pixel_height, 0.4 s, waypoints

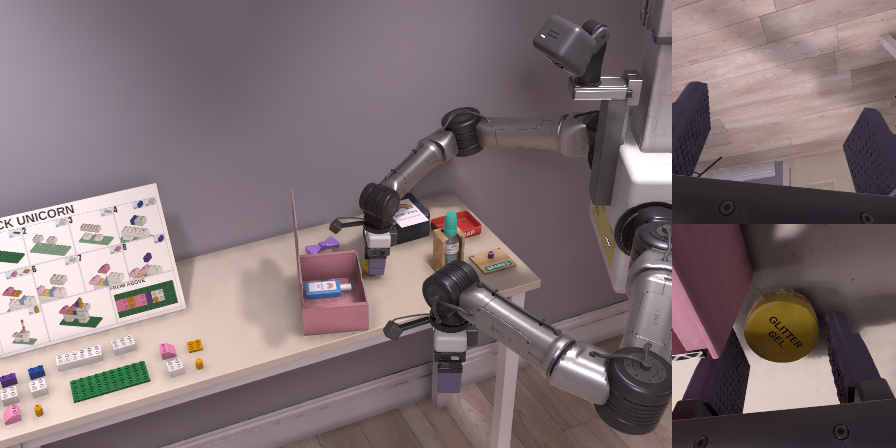R 47 1253 1739, -8 100 -1, -10 0 99, 55. L 158 1066 1160, 0 100 0, 7 0 100, 94. Base. Camera 1281, -2 55 84, 100 4 0

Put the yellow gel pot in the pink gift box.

R373265016500500501488 L447364215 B500500500
